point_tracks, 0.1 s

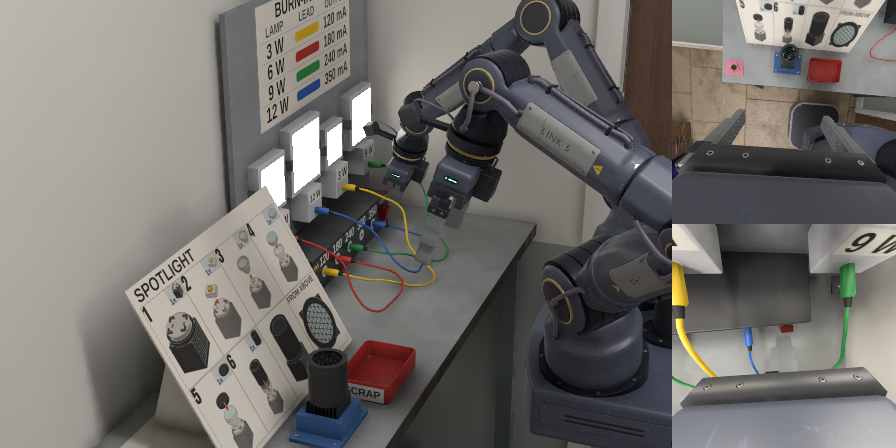R 120 -47 2293, -17 74 65, 38 -56 73, 0. L 135 15 1452, -25 84 49, 40 -37 84, 110. Base. Camera 926, -2 -92 -39
0: (406.3, 154.4, 2.215)
1: (392.1, 202.6, 2.286)
2: (395.4, 197.2, 2.301)
10: (467.6, 154.5, 1.393)
11: (454.7, 216.4, 1.506)
12: (422.5, 254.5, 1.397)
base: (0.000, 0.000, 0.000)

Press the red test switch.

0: (412.0, 131.3, 2.178)
1: (394.0, 186.4, 2.235)
2: (404.2, 170.6, 2.279)
10: (467.9, 154.7, 1.393)
11: (454.9, 216.5, 1.506)
12: (422.7, 254.7, 1.397)
